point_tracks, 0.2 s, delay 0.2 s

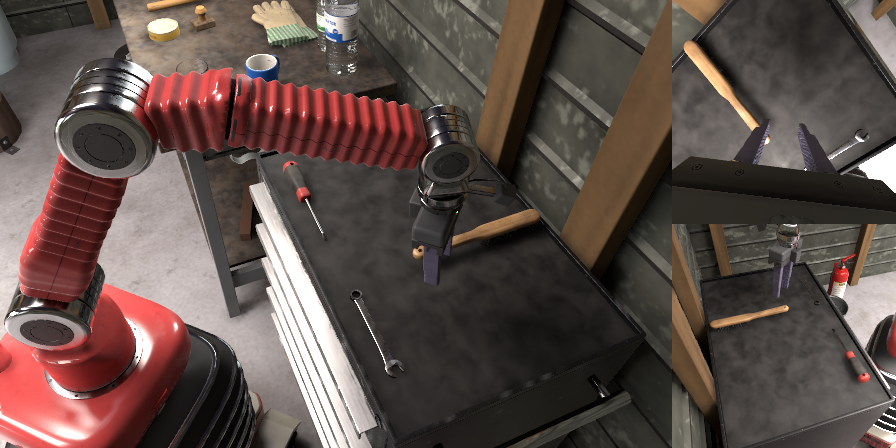R 170 65 921, 11 61 79, -41 75 -52, 52. Camera 806, 0 -67 -75
0: (439.8, 217.3, 0.827)
1: (443.8, 245.1, 0.940)
2: (430.2, 279.1, 0.903)

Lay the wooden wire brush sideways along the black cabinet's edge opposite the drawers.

0: (470.2, 200.8, 0.852)
1: (464.5, 223.6, 0.971)
2: (464.8, 259.5, 0.932)
